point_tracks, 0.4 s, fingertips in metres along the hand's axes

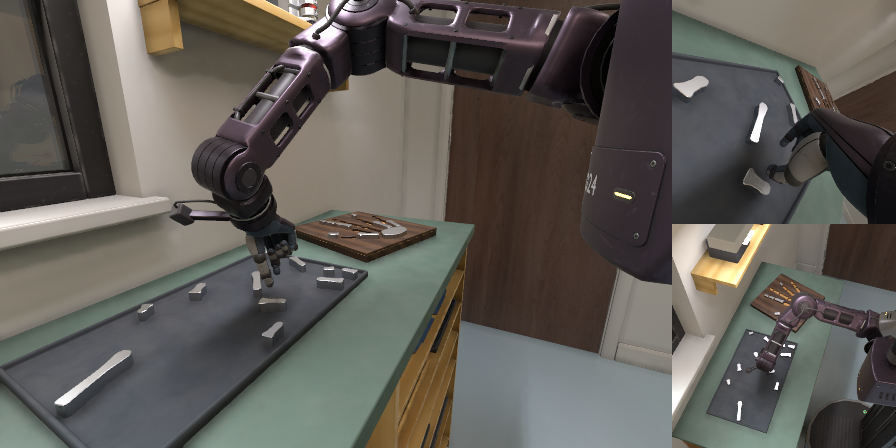R -101 80 510, 16 95 26, 8 -27 96, 17, tips 13 19 104, 13 60 106, 5 36 62, -8 33 55, -18 33 50. Base. Camera 260, -2 -96 -26
0: (254.9, 199.8, 0.479)
1: (268.5, 277.7, 0.492)
2: (274.7, 268.0, 0.528)
3 thumb: (0.013, 0.019, 0.104)
4 index: (0.013, 0.060, 0.106)
5 middle: (0.005, 0.036, 0.062)
6 ring: (-0.008, 0.033, 0.055)
7 little: (-0.018, 0.033, 0.050)
base: (0.000, 0.000, 0.000)

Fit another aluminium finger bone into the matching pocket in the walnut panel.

0: (249.0, 212.9, 0.454)
1: (266.5, 294.4, 0.466)
2: (272.2, 283.4, 0.501)
4 index: (0.012, 0.061, 0.105)
5 middle: (0.005, 0.037, 0.062)
6 ring: (-0.008, 0.034, 0.055)
7 little: (-0.018, 0.033, 0.049)
